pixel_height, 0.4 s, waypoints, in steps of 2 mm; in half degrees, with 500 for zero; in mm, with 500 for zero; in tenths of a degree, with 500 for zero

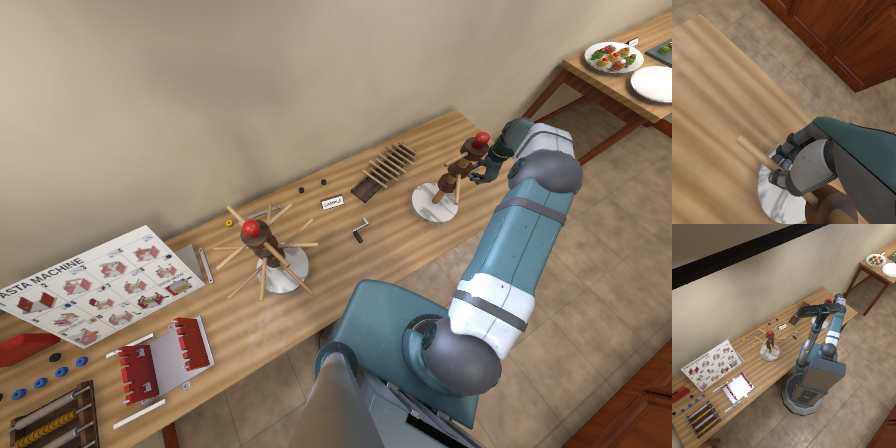R 527 727 565, -27 80 54, 36 60 -72, 6, tips 15 36 124, 25 56 125, 7 57 125. Base. Camera 1737, 0 90 43, 100 0 0

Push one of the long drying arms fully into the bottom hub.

R471172504500503500494t499523491i497488495m499490495 B500500500
